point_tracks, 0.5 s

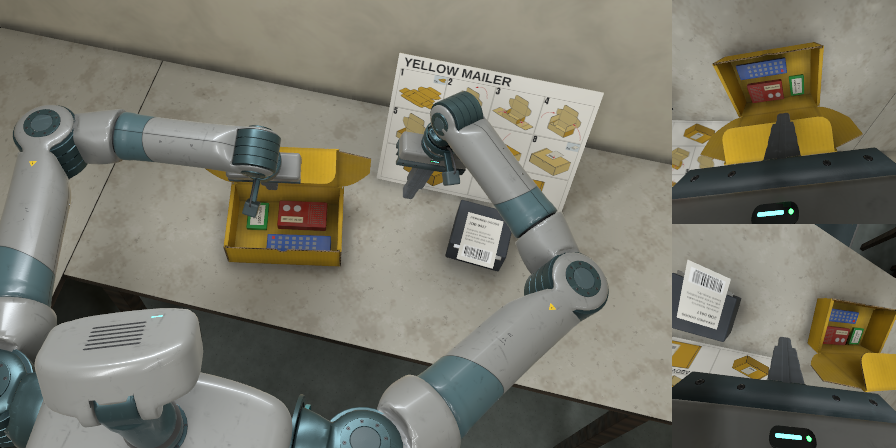R 148 -67 1417, -22 45 87, -97 -14 -17, 0. L -126 -81 1392, 1 14 99, -100 -4 1, 0. Base. Camera 1396, 1 -46 -89
0: (428.2, 158.5, 1.313)
1: (413.1, 190.6, 1.418)
2: (403.6, 189.2, 1.415)
10: (264.7, 169.1, 1.273)
11: (266.0, 181.7, 1.392)
12: (276.1, 182.1, 1.392)
base: (0.000, 0.000, 0.000)

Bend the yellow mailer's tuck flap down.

0: (425.2, 149.1, 1.315)
1: (408.6, 181.5, 1.421)
2: (399.2, 179.9, 1.417)
10: (218.3, 144.2, 1.212)
11: (227.6, 163.9, 1.330)
12: (238.1, 164.0, 1.329)
